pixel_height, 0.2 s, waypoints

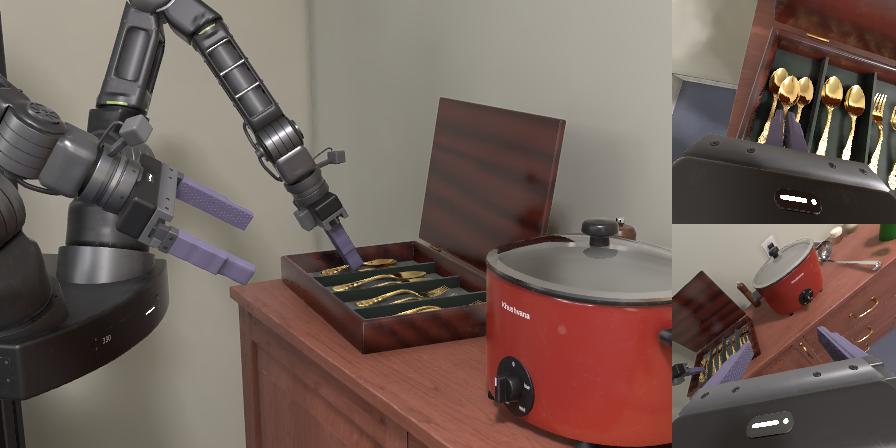R -118 272 1121, 82 52 24, 8 30 -95, 110. L 17 457 1732, 46 87 19, 38 0 -93, 6. Camera 498, -1 22 98, 100 3 0

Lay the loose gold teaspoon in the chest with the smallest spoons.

R240242226 L352260040500500500515
